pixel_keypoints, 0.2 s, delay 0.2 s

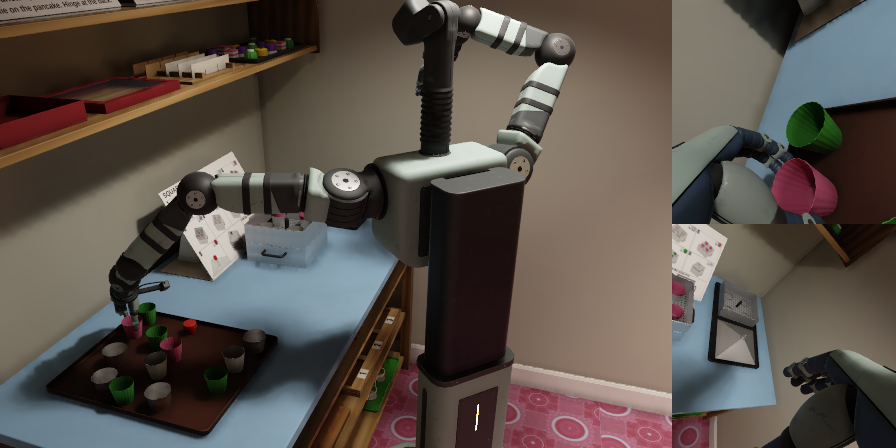R 256 -355 1594, 3 91 41, -41 -36 84, 81, tips 13 -10 103, 18 89 104, 3 90 105, -11 90 102. L -514 243 1456, 2 91 41, 54 34 -77, 49, tips 12 -8 105, 20 -70 106, 5 -69 105, -9 -34 55. Base. Camera 863, -3 -91 -42

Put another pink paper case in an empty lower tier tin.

R593240500 L289579500300647505294634495t501488499i500507499m500507499r500500498 B500500500
